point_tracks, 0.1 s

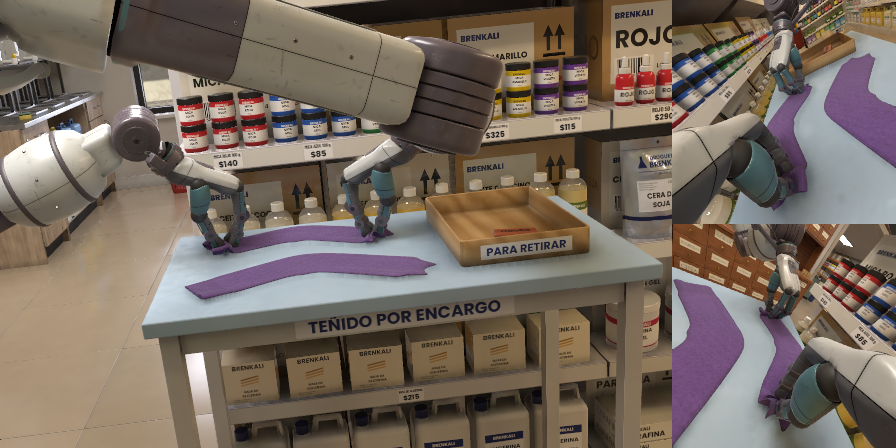R 64 4 1327, 6 95 30, -88 -9 47, 2, tips 21 43 153, 30 64 155, 6 67 155. L -206 27 1340, 13 94 30, -88 25 -41, 7, tips 21 -41 153, 30 -69 155, 6 -67 155. Base. Camera 406, -9 -95 -28
0: (366.2, 161.8, 1.292)
1: (374.7, 225.8, 1.322)
2: (364.2, 224.7, 1.332)
3: (0.021, 0.043, 0.153)
4: (0.030, 0.064, 0.155)
5: (0.006, 0.067, 0.155)
10: (213.1, 175.3, 1.304)
11: (218.2, 239.2, 1.335)
12: (231.7, 235.4, 1.345)
13: (0.021, -0.041, 0.153)
14: (0.030, -0.069, 0.155)
15: (0.006, -0.067, 0.155)
base: (0.000, 0.000, 0.000)

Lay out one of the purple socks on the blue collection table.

0: (365.5, 163.9, 1.294)
1: (373.5, 227.7, 1.325)
2: (363.8, 226.7, 1.334)
3: (0.022, 0.049, 0.153)
4: (0.030, 0.061, 0.154)
5: (0.006, 0.062, 0.155)
10: (214.6, 176.6, 1.307)
11: (221.4, 239.7, 1.339)
12: (231.4, 236.9, 1.347)
13: (0.022, -0.045, 0.154)
14: (0.030, -0.064, 0.155)
15: (0.006, -0.062, 0.155)
